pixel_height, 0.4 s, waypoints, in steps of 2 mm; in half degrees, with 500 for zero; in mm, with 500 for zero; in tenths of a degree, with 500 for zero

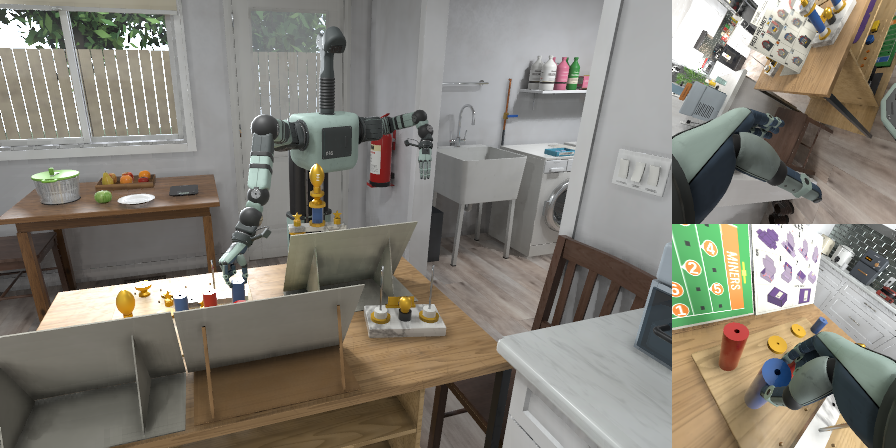R -288 601 1138, 22 93 -28, -78 -1 -63, 19, tips 12 16 104, 13 59 105, 5 36 55, -8 34 49. L 390 459 1912, 1 100 0, 11 0 99, 81, tips 13 10 103, 18 -89 104, 3 -90 105, -11 -90 102. Base. Camera 1507, 0 34 94, 100 -1 0

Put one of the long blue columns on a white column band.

R244259496501478500485t501516497i502485496m500501498r500501498 L421173524500500500500 B500500500
